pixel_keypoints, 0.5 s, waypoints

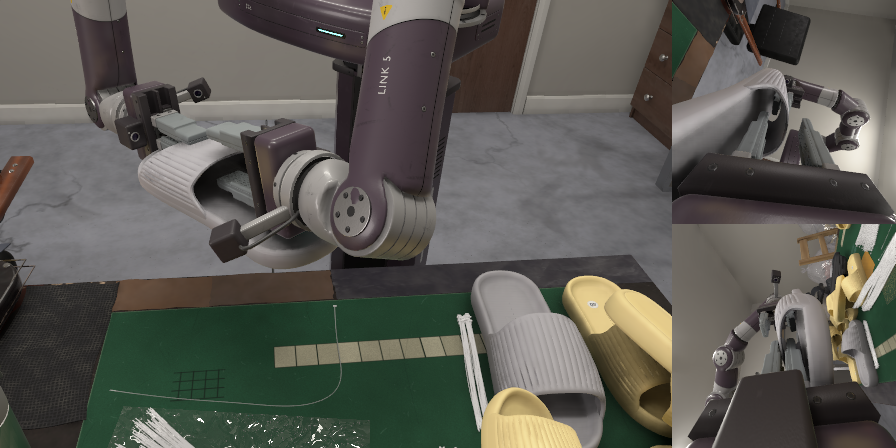R -161 -92 662, 67 34 -66, 6 86 51, 10. L -111 -70 599, -66 -29 70, -11 -88 -46, 44. Camera 1349, 4 -80 -60

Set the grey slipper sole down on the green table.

R319347528348373520351397511 L514455389410367386424460393
